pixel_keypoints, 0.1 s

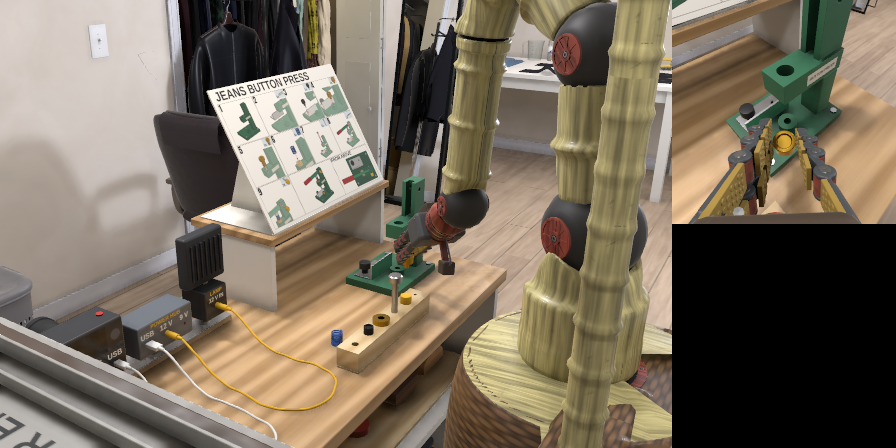R 150 55 1436, -22 32 92, 96 -10 27, 25. Base. Camera 668, 0 -93 -36

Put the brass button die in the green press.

R594525519565545520581542518 B500500500
